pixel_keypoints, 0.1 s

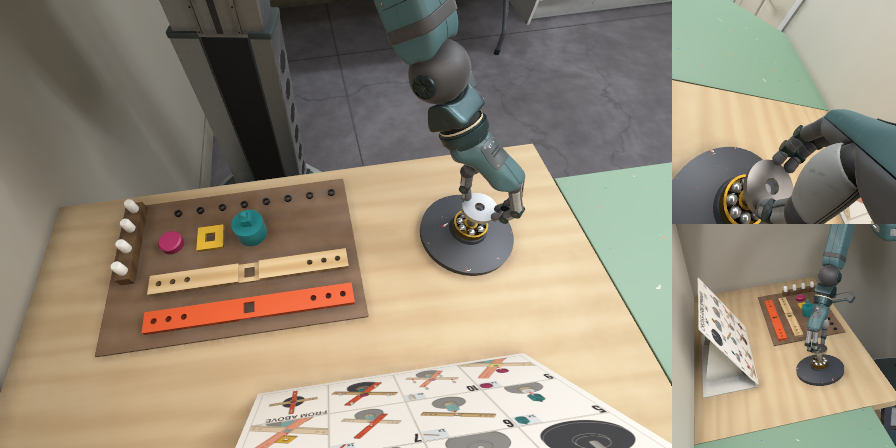R 242 -36 589, 7 52 85, 76 52 -38, 39, tips 14 21 124, 24 74 125, 6 76 125. Base. Camera 605, -5 -51 -86

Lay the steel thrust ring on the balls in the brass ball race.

R667395507631458501656478511t503526493i499490498m500487496 B500500500
